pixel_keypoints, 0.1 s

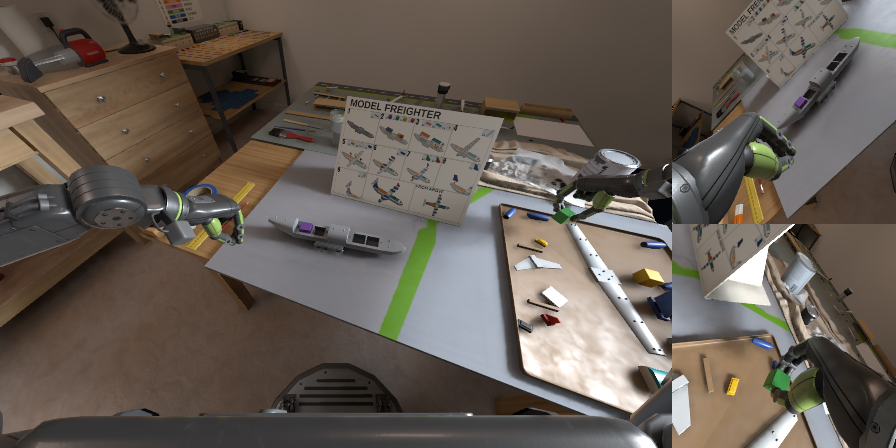R 618 -33 598, 0 66 75, -37 -70 61, 23, tips 15 27 124, 23 66 125, 6 65 125, -10 41 57, -21 41 53. L -222 31 491, 1 65 76, -54 64 -54, 0, tips 15 -41 124, 24 -49 125, 6 -50 125, -10 -41 61, -21 -40 55. Base. Head 0 49. Camera 534, 0 -65 -76

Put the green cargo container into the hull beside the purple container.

R772422493736483502725472487t501513496i499493498m500494498r499501499l500501498 L374459500395524500402515500t500496499i499502499m500502499r500500500l500501500 B500500500
